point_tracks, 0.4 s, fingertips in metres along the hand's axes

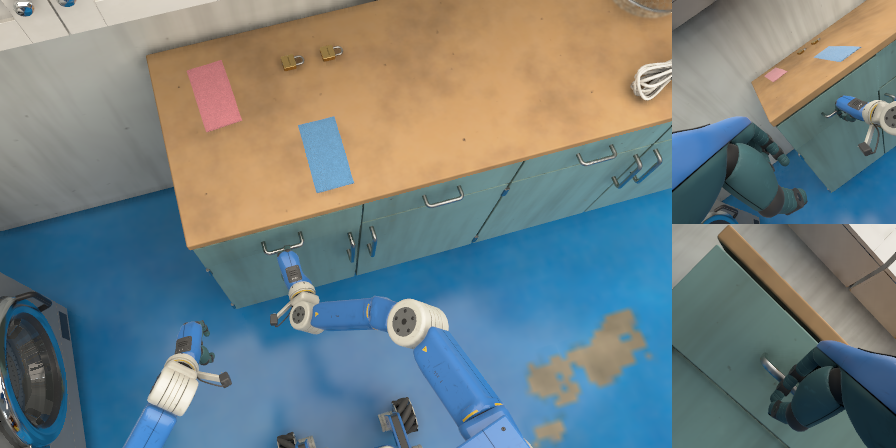R -134 86 1650, -16 -23 96, -24 -94 -26, 0, tips 14 36 124, 19 47 123, 6 44 69. L -277 260 1354, 17 28 94, 27 91 -32, 21, tips 15 -21 124, 15 -72 125, 6 -43 74. Base. Camera 2302, 0 -34 -94
0: (288.0, 269.1, 1.535)
1: (285.1, 259.0, 1.653)
2: (283.1, 252.0, 1.648)
3 thumb: (0.014, 0.036, 0.124)
4 index: (0.019, 0.047, 0.123)
5 middle: (0.006, 0.044, 0.069)
10: (185.1, 337.0, 1.240)
11: (208.8, 352.5, 1.347)
12: (205.0, 334.1, 1.360)
13 thumb: (0.015, -0.021, 0.124)
14 index: (0.015, -0.072, 0.125)
15 middle: (0.006, -0.043, 0.074)
base: (0.000, 0.000, 0.000)

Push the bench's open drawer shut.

0: (285.8, 263.2, 1.537)
1: (283.0, 253.3, 1.655)
2: (281.1, 246.3, 1.650)
3 thumb: (0.014, 0.040, 0.122)
4 index: (0.019, 0.053, 0.125)
10: (185.0, 336.8, 1.241)
11: (208.7, 352.6, 1.347)
12: (204.9, 333.9, 1.361)
